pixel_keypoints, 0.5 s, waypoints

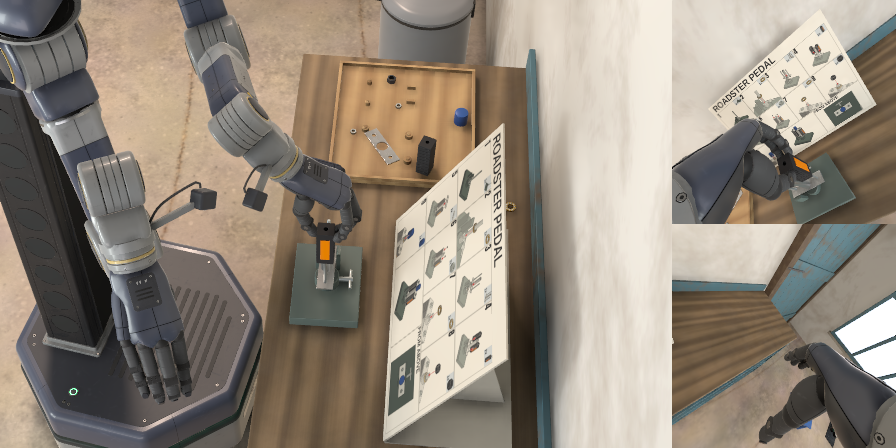R -210 160 1408, -1 61 79, 35 74 -57, 96, tips 15 -12 123, 21 106 124, 4 106 125, -13 107 122, -28 104 102. L -14 10 1673, 2 63 78, -100 -3 5, 21, tips 14 -28 124, 23 -63 125, 6 -64 125, -10 -43 56, -22 -42 51. Base. Camera 1524, 1 -61 -79

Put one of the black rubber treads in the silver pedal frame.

R322607500 L487465525481539524498540525t502481494i499509497m500510497r500501500l500500500 B500500500
